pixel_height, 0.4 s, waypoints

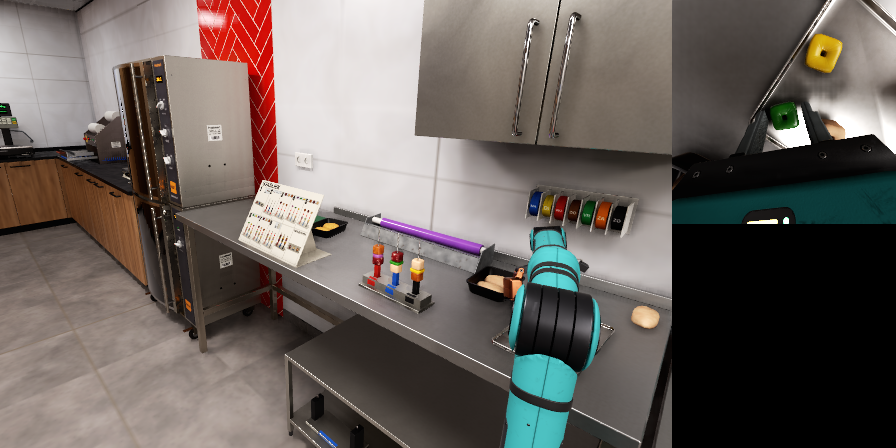R 666 583 996, 24 97 -1, -4 0 -100, 47. Base. Camera 602, 0 31 95, 100 -1 0

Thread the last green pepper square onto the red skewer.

R552307018500500500482 B500500500
